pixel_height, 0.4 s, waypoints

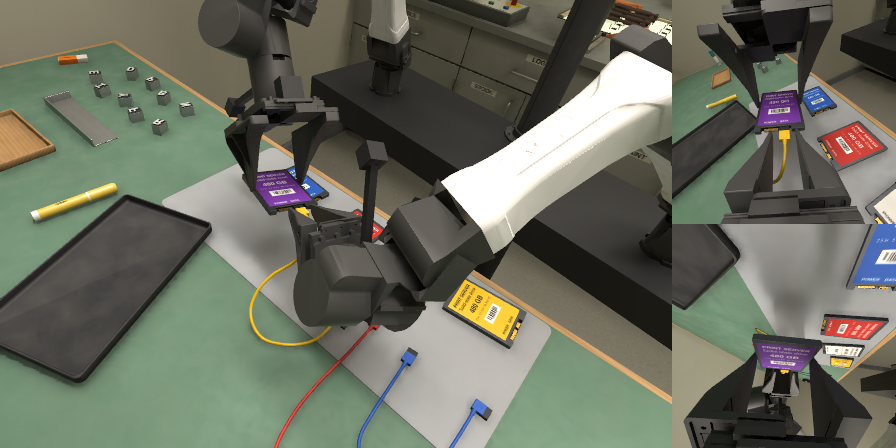R -47 365 457, 24 72 -66, 86 16 49, 69. L -4 363 393, -50 43 75, 86 16 48, 30. Camera 477, 7 69 72, 100 -10 0

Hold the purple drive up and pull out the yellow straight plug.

R275179112500500500490 L304212113500500500473
